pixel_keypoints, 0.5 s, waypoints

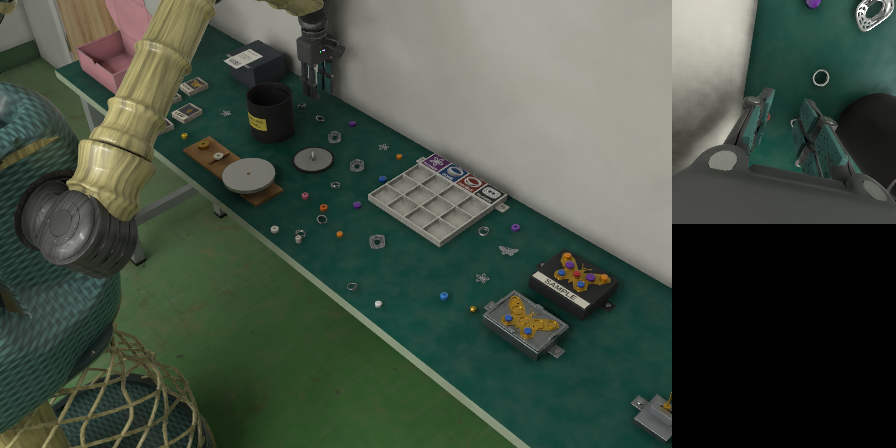R -47 -356 2004, 4 75 66, -75 46 -48, 36. Camera 1923, -5 -75 -66

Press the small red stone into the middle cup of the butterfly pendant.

R478236501489292501473304501
